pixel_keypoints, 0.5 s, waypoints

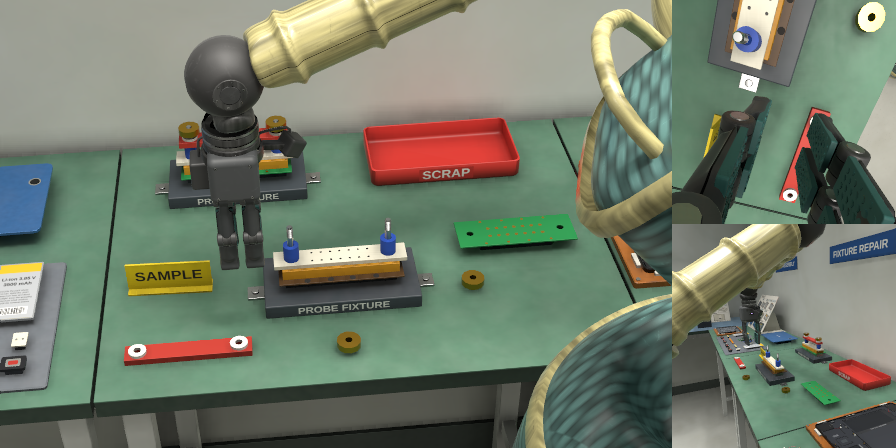R -114 23 1345, 2 79 61, 9 61 -79, 33. Camera 963, -3 -79 -61

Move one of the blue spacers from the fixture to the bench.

R446372536451475532454510536
